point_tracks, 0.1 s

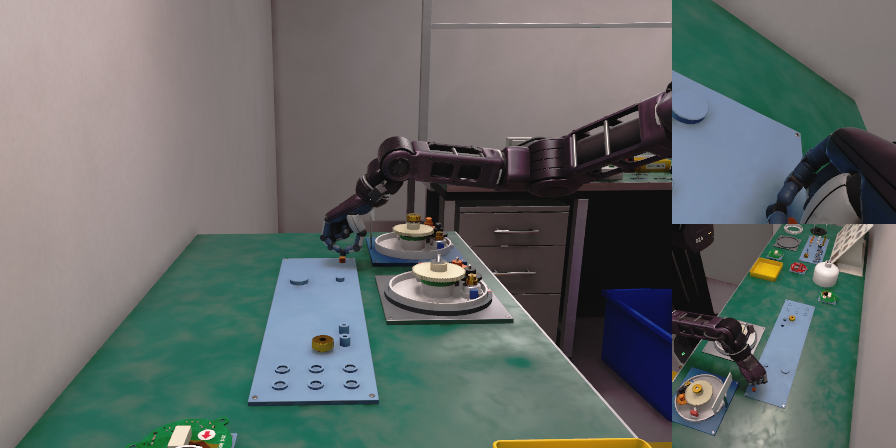R 12 54 1017, 1 97 24, -92 -9 39, 2, tips 15 28 91, 16 47 92, 6 38 53, -8 35 47, -18 35 43. Base. Camera 332, -1 -97 -24
0: (341.3, 187.7, 0.988)
1: (347.0, 252.9, 1.013)
2: (336.0, 251.5, 1.022)
3: (0.015, 0.028, 0.091)
4: (0.016, 0.047, 0.092)
5: (0.006, 0.038, 0.053)
6: (-0.008, 0.035, 0.047)
7: (-0.018, 0.035, 0.043)
base: (0.000, 0.000, 0.000)

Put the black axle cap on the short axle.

0: (347.8, 178.5, 0.974)
1: (353.6, 244.5, 1.001)
2: (343.1, 243.6, 1.008)
3: (0.015, 0.034, 0.088)
4: (0.016, 0.043, 0.090)
5: (0.006, 0.037, 0.053)
6: (-0.009, 0.036, 0.047)
